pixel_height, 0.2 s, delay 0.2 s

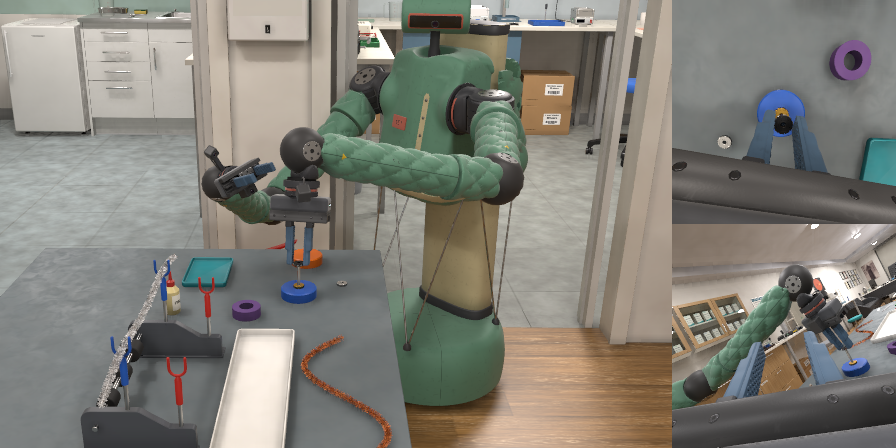R -162 480 1602, 56 -35 -75, -70 28 -66, 45. L -67 572 1337, -4 97 -25, -99 0 15, 21. Camera 654, 0 35 94, 100 -1 0

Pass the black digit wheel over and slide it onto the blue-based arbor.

R260172173 L297261075500500500479
